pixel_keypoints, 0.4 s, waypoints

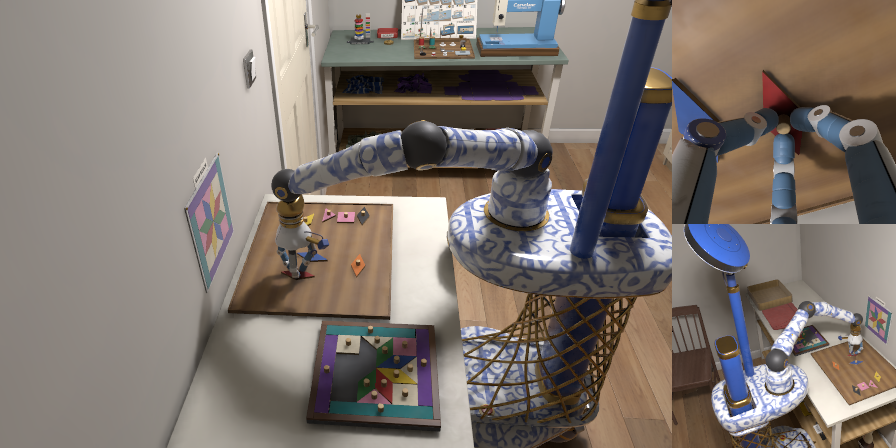R -99 114 1359, 4 81 59, -89 30 -34, 13, tips 0 -14 147, 13 7 147, -13 8 147. Base. Camera 1717, -5 -81 -59

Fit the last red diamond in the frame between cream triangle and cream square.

R456510501464564499457567503t500506498i492496497m508496497 B500500500
